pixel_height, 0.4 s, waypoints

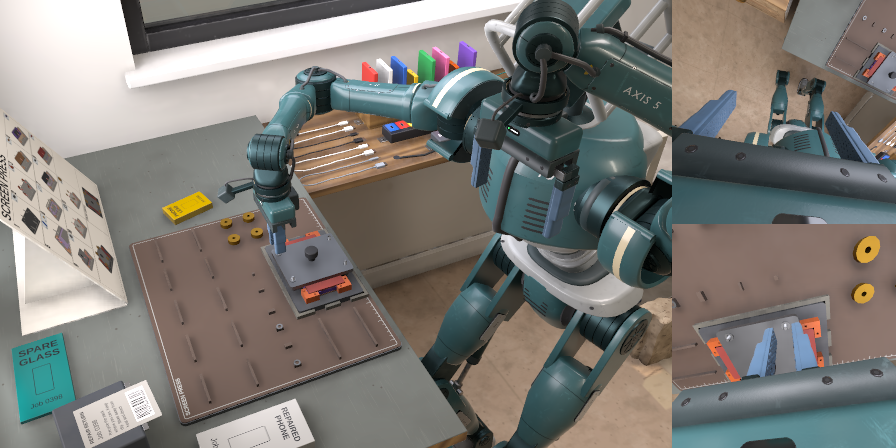R -128 859 988, 0 100 0, -40 0 92, 20. L 207 500 648, 0 100 0, -56 0 83, 110. Base. Camera 936, -1 64 77, 100 2 0

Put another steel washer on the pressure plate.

R276276085500500500500 L513200436 B500500500
